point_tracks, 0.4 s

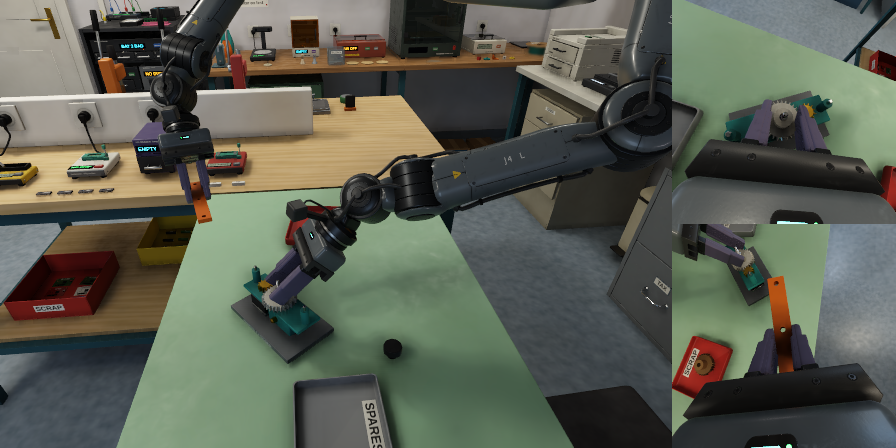R -267 -57 799, 26 96 -9, -92 22 -32, 23. L -96 105 684, -70 69 21, -28 -53 80, 34. Base. Camera 1401, -1 -84 -54
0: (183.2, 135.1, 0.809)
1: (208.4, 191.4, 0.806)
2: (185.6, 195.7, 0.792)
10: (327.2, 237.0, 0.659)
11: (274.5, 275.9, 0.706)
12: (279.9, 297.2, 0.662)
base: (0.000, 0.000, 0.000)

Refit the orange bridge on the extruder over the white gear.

0: (186.4, 138.3, 0.800)
1: (206.5, 196.4, 0.793)
2: (195.8, 198.5, 0.786)
10: (328.7, 226.1, 0.648)
11: (274.7, 264.2, 0.700)
12: (281.4, 289.9, 0.647)
